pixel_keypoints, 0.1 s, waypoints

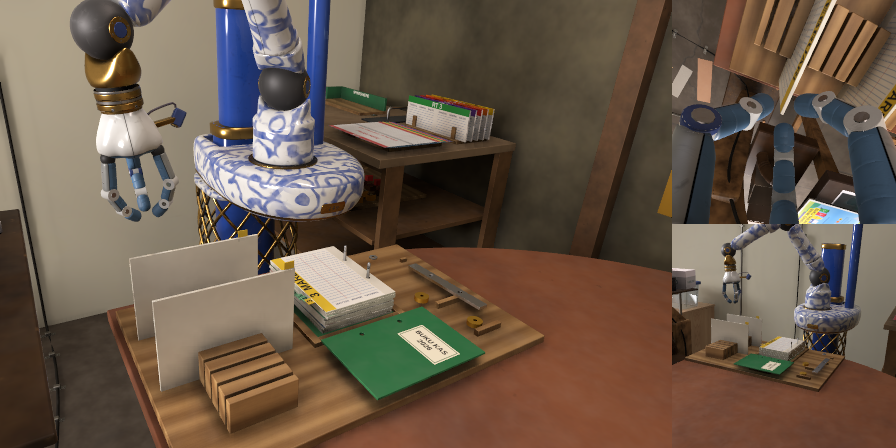R -287 -25 755, 4 89 46, 43 40 -81, 20, tips 0 -18 147, 15 9 147, -16 9 147. Base. Camera 524, 6 -92 -39

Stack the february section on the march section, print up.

R288384492294496478299509484t500500499i500499500m501500499 B500500500
